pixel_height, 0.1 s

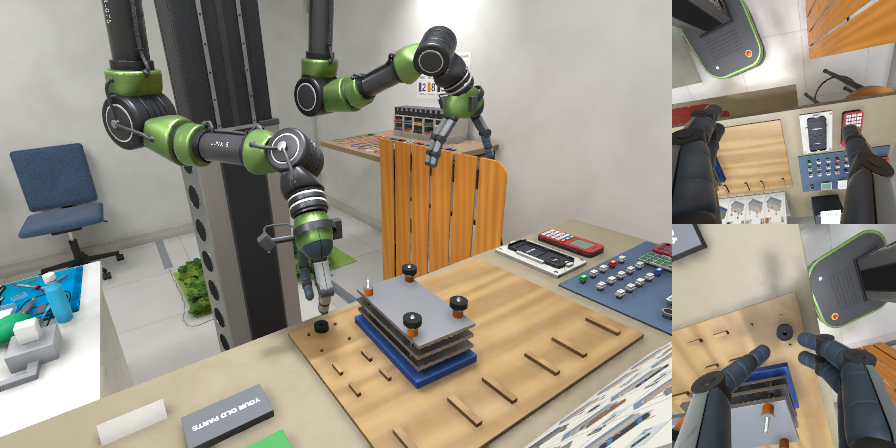R -51 353 561, 0 100 0, -30 0 95, 30, tips 0 -24 145, 12 23 146, -12 23 146. L 272 208 889, 0 100 0, 97 0 26, 126, tips 0 75 145, 12 -74 147, -12 -74 147. Base. Camera 429, -2 37 93, 100 7 0

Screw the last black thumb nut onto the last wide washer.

R319303063t500500500i500500500m500500500 L460155222 B500500500
